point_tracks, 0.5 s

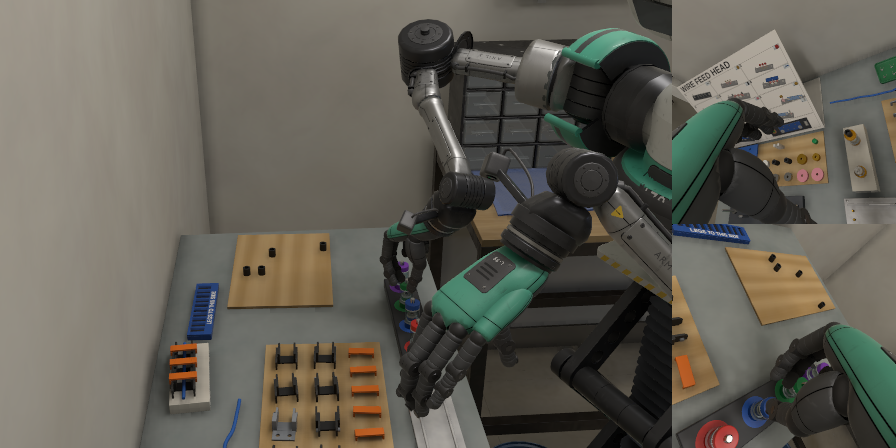R 111 92 1354, 0 89 46, -64 -36 68, 17, tips 15 31 125, 24 63 125, 6 63 125, -10 40 66, -21 39 59. L 121 145 810, 0 88 47, 90 -21 39, 96, tips 15 12 123, 21 -106 124, 4 -106 125, -13 -107 122, -28 -104 102. Base. Camera 827, 0 -89 -47
0: (406.3, 213.9, 1.298)
1: (411.1, 284.3, 1.341)
2: (395.3, 275.1, 1.366)
3: (0.015, 0.031, 0.125)
4: (0.024, 0.063, 0.125)
5: (0.006, 0.063, 0.125)
6: (-0.010, 0.040, 0.066)
7: (-0.021, 0.039, 0.059)
10: (467.5, 266.0, 0.753)
11: (507.4, 355.5, 0.832)
12: (407.5, 388.9, 0.787)
13: (0.015, 0.012, 0.123)
14: (0.021, -0.106, 0.124)
15: (0.004, -0.106, 0.125)
16: (-0.013, -0.107, 0.122)
17: (-0.028, -0.104, 0.102)
base: (0.000, 0.000, 0.000)

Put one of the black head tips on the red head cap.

0: (370.9, 184.2, 1.399)
1: (376.2, 250.5, 1.441)
2: (362.2, 242.5, 1.467)
3: (0.015, 0.030, 0.125)
10: (467.4, 265.7, 0.754)
11: (507.3, 355.2, 0.832)
12: (407.5, 388.5, 0.787)
